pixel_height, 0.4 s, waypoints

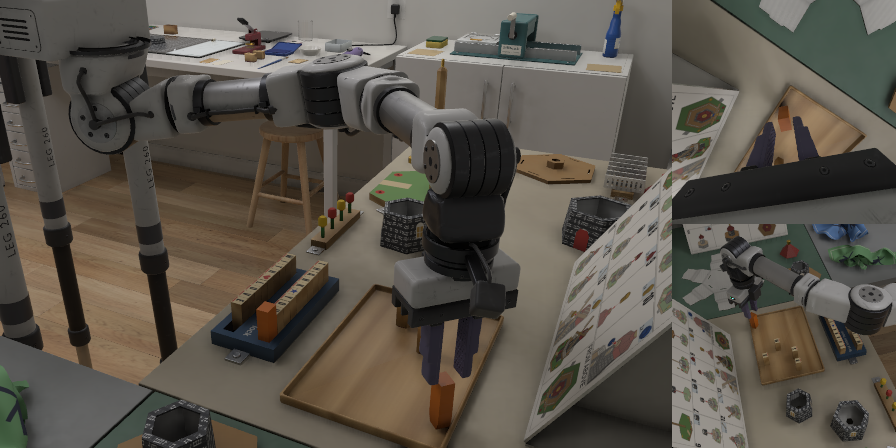R 113 414 527, -1 100 0, -94 -1 -33, 26. Camera 495, 0 43 90, 100 0 0

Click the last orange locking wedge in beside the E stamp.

R443383059500502500474
